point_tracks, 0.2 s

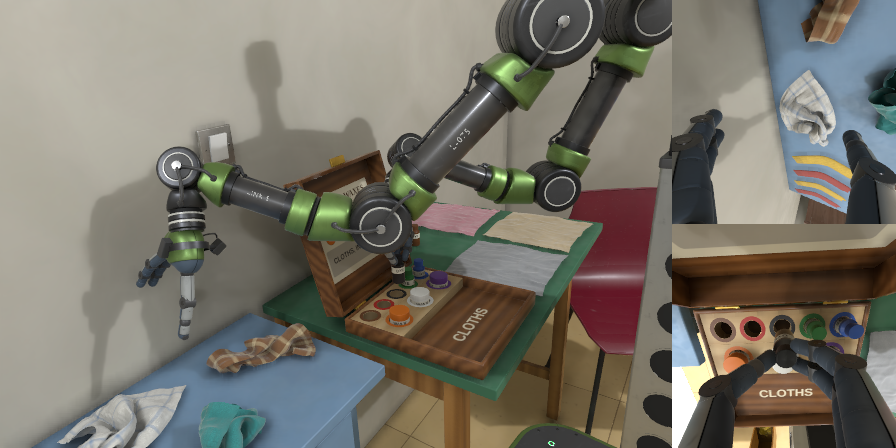R 140 74 1063, 10 93 34, 58 -34 74, 13, tips 0 -16 145, 12 15 146, -12 14 146. L -302 141 819, -39 86 32, 64 50 -58, 126, tips 0 75 145, 12 -74 147, -12 -74 147. Base. Camera 1357, -10 -93 -34
0: (393.0, 205.6, 1.022)
1: (392.5, 258.0, 1.051)
2: (399.5, 252.4, 1.076)
3: (0.000, -0.016, 0.145)
4: (0.012, 0.015, 0.146)
5: (-0.012, 0.014, 0.146)
10: (183.7, 245.1, 0.781)
11: (182.9, 329.0, 0.777)
12: (147.1, 279.1, 0.861)
13: (0.000, 0.075, 0.145)
14: (0.012, -0.074, 0.147)
15: (-0.012, -0.074, 0.147)
base: (0.000, 0.000, 0.000)

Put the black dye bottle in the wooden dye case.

0: (391.6, 211.8, 1.028)
1: (392.3, 262.7, 1.061)
2: (396.5, 259.2, 1.077)
3: (0.000, -0.006, 0.141)
4: (0.012, 0.007, 0.143)
5: (-0.012, 0.006, 0.143)
10: (183.9, 245.0, 0.781)
11: (183.0, 328.9, 0.777)
12: (147.2, 279.0, 0.861)
